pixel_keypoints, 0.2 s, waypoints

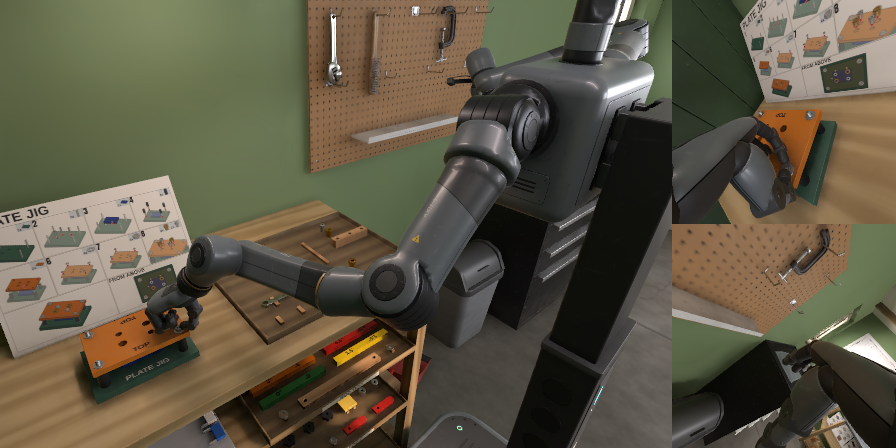R 480 -388 1378, 29 72 64, 28 -70 66, 96, tips 17 -13 122, 29 106 123, 6 107 125, -18 107 121. L -327 217 855, -2 88 48, 100 2 0, 1, tips 18 -33 107, 25 -56 109, 6 -45 64, -14 -42 57. Base. Camera 687, 1 -87 -49

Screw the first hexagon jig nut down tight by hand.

R640273500t500500500i500500500m500500500r500500500 L331584499346655498338653501t502486493i499514490m500500500r500501500 B500500500
